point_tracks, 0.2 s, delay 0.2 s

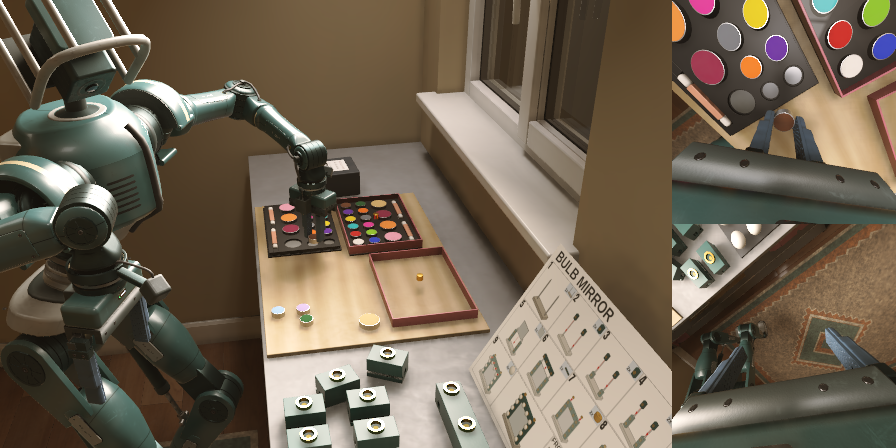R -275 175 870, 3 88 48, -21 47 -86, 110. L -53 25 1660, 2 88 48, 79 28 -55, 28. Base. Camera 878, -3 -88 -48
0: (100.5, 281.7, 0.812)
1: (142.2, 329.7, 0.925)
2: (92.5, 395.6, 0.814)
10: (311.3, 188.9, 1.602)
11: (320.9, 236.2, 1.647)
12: (305.8, 230.5, 1.673)
base: (0.000, 0.000, 0.000)

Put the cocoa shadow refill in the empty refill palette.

10: (325.4, 182.0, 1.638)
11: (334.1, 228.1, 1.684)
12: (320.1, 223.1, 1.709)
